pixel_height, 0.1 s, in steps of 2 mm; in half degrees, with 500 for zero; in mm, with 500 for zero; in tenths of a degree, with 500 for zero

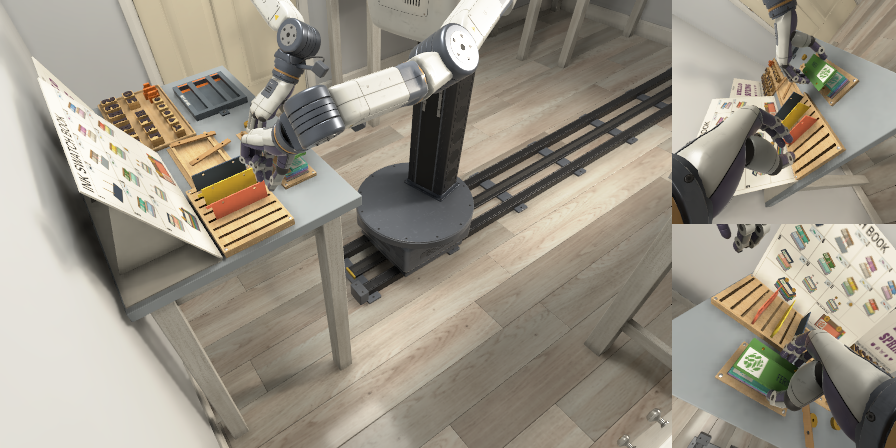R -169 597 839, 5 100 -3, -81 2 -59, 55, tips 16 10 124, 21 80 126, 4 80 126, -12 79 122, -28 77 109. L -158 529 626, -32 95 -8, 53 11 -84, 12, tips 15 -33 125, 23 -60 125, 6 -61 126, -10 -40 66, -21 -39 59. Base. Camera 1467, -5 72 69, 100 6 0

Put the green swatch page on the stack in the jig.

R278142432500500500485t499508500i500497500m501497499r500499500l500501500 L268178469500500500501r500500499l500500500 B500500500
